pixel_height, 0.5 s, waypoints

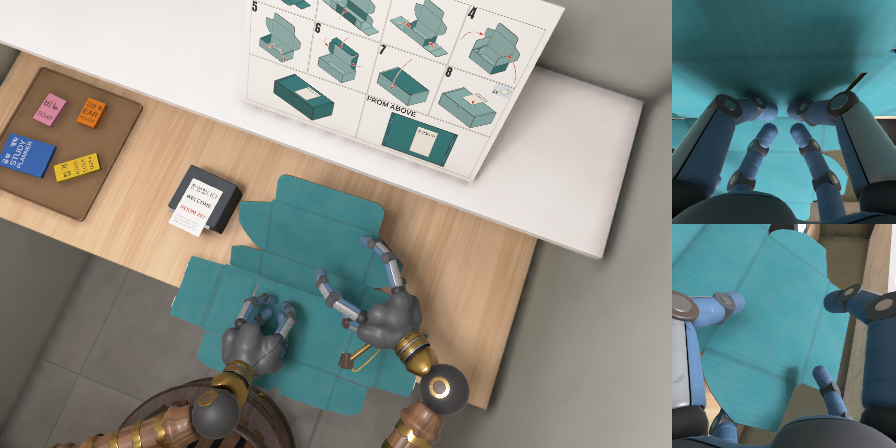R 27 969 129, -54 37 76, 39 -69 61, 124, tips 0 -72 179, 72 0 179, 0 72 179, -75 -1 179. L -140 1107 56, 26 71 66, -84 50 -21, 25, tips 0 19 175, 21 -3 176, 0 -26 179, -25 0 179. Base. Camera 1134, 0 97 22, 100 0 0

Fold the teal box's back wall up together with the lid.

R340297173523481472501i500500500m500500500r507502500 L274310017500500500521t500521509i516509507m500500500r500500500 B500500500
